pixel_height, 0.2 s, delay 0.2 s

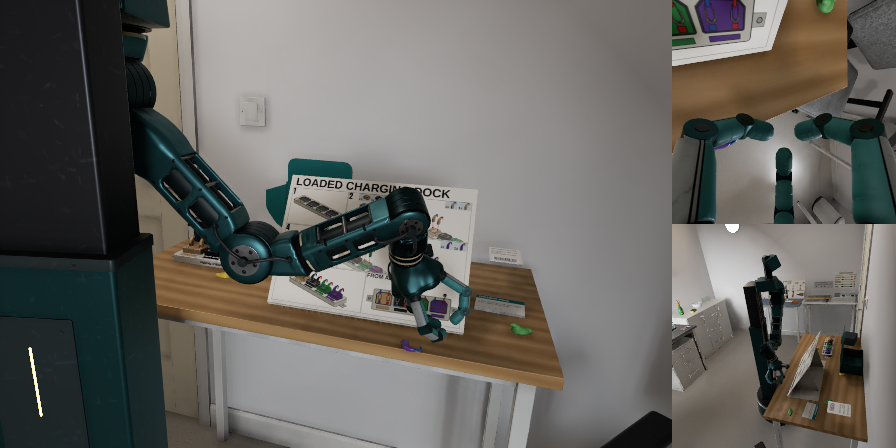R 209 392 729, 54 84 -9, 44 -36 -82, 26, tips 0 -21 137, 18 11 137, -19 11 137. Base. Camera 446, 1 27 96, 100 -3 0

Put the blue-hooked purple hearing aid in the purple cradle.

R435332045536549526501t500500499i500500500m500500500 B500500500
